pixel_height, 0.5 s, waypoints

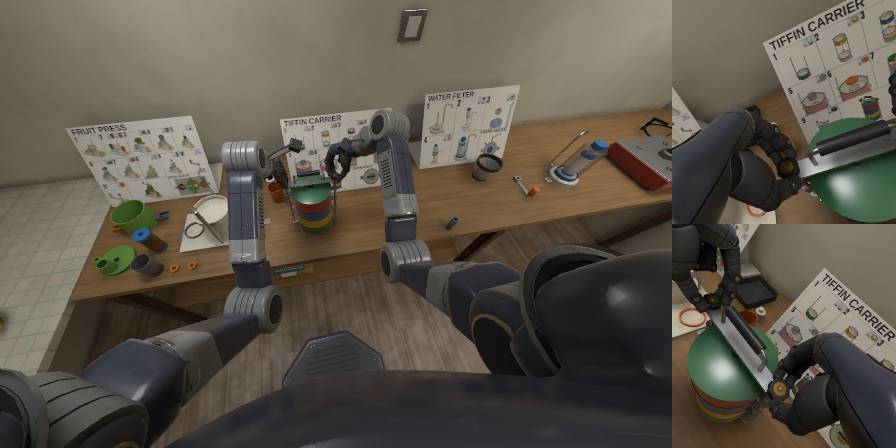R 0 506 501, -18 97 -15, -63 0 78, 18, tips 14 31 124, 24 64 125, 6 62 124, -9 40 61, -21 39 55. L -159 504 473, 21 98 7, 31 0 -95, 18, tips 16 -29 124, 24 -61 126, 5 -62 125, -9 -40 61, -21 -39 55. Base. Camera 745, 0 84 54, 100 0 0

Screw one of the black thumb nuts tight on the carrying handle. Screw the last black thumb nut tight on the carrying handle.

R335174239499573500485t505528489i498485495m499488495r499500497l500501497 L282180241500562500485t503467486i497519492m500514493r499499496l500499497 B500500500
